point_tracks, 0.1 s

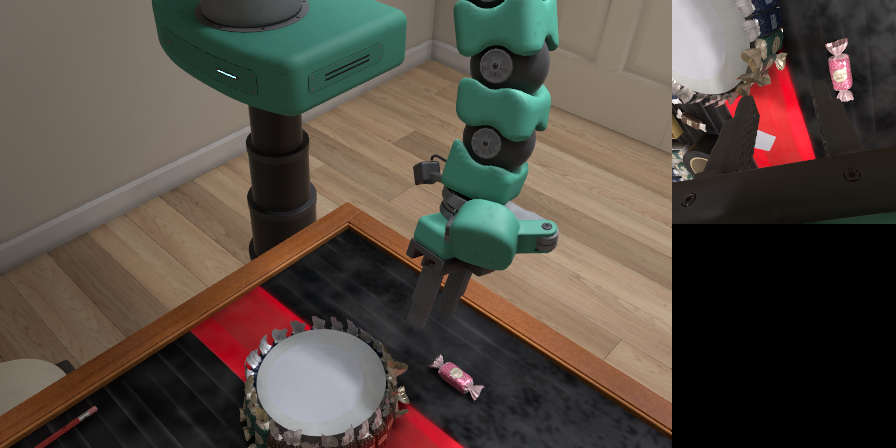R 110 98 745, -24 86 45, 73 -15 67, 42. Camera 1432, -1 -76 -65
0: (467.0, 217.8, 0.690)
1: (414.8, 315.6, 0.724)
2: (448.8, 302.4, 0.765)

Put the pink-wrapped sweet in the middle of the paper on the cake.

0: (471.7, 233.0, 0.693)
1: (429.7, 328.0, 0.740)
2: (464.5, 308.2, 0.777)
